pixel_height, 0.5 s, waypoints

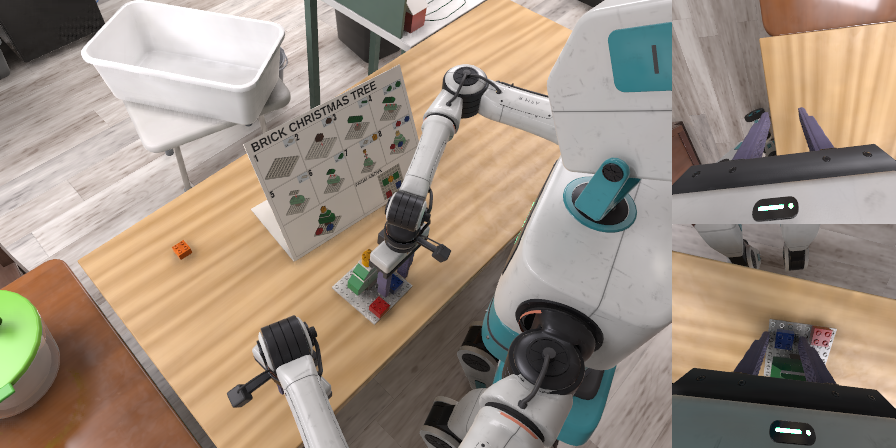R 124 973 533, 0 100 0, -70 0 -72, 54. L -69 899 257, 0 100 0, -72 0 70, 54. Base. Camera 1001, 0 82 58, 100 0 0

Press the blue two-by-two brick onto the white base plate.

R396274106500500500500 L297398102 B500500500
